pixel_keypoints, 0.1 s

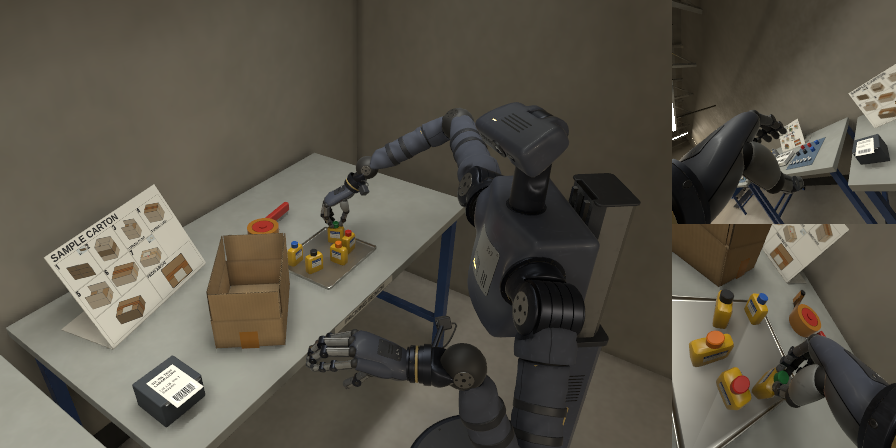R 0 -3 1873, 2 84 54, -100 4 -2, 15, tips 15 31 124, 21 60 126, 3 62 126, -13 55 121, -27 57 109. L -6 245 964, -72 50 48, 67 68 30, 72, tips 15 -3 125, 21 -90 126, 4 -90 126, -12 -91 122, -27 -91 108. Base. Camera 1088, -2 -84 -54

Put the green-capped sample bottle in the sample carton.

R498440492501488492496489493t501511497i500493497m501497498r500500500l500501500 L548669500514736501476686499t500501500i500500500m500500500r500500500l499499500 B500500500
